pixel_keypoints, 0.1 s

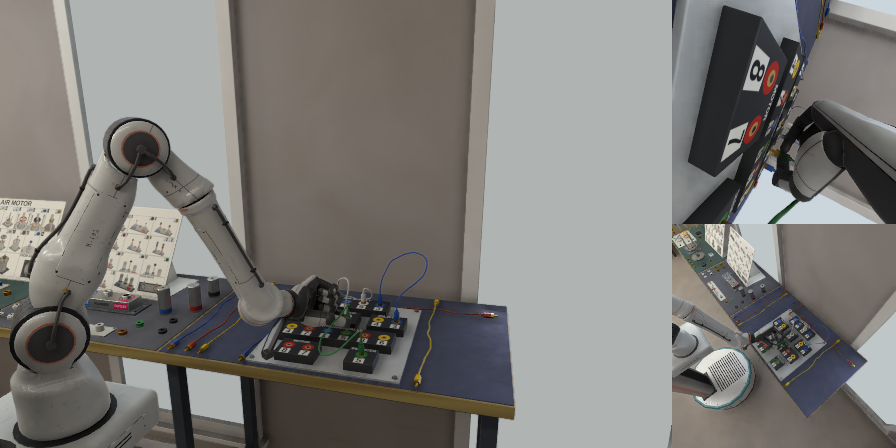R 35 244 1257, 92 28 27, -23 -16 96, 0, tips 24 51 155, 27 77 157, 9 64 88, -14 62 79, -31 60 72. Base. Camera 1477, -2 -97 -26

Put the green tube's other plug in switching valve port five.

R469627502513645502511641501t501508497i501492496m500500499r500500499l501500500 B500500500
